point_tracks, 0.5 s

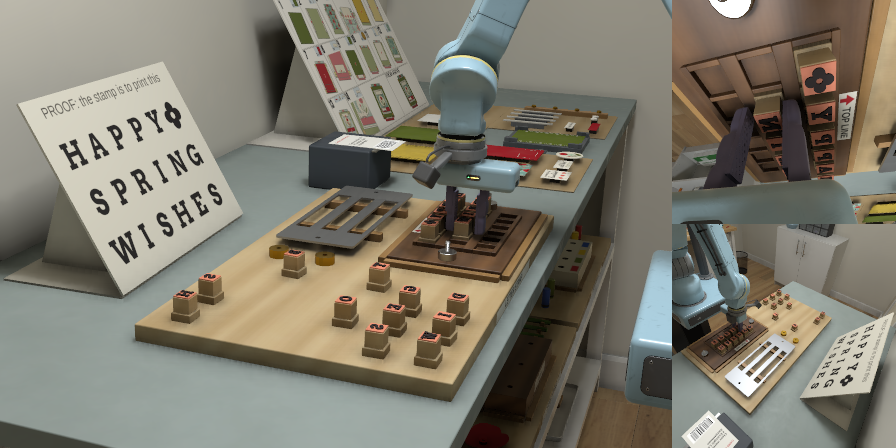R 162 -4 1341, -2 95 31, -93 -14 34, 27. Camera 1287, 2 -95 -31
0: (460.4, 133.3, 1.303)
1: (472.1, 222.7, 1.333)
2: (437.9, 218.0, 1.349)

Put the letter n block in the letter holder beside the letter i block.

0: (461.0, 133.5, 1.302)
1: (472.4, 223.1, 1.331)
2: (438.3, 218.3, 1.348)
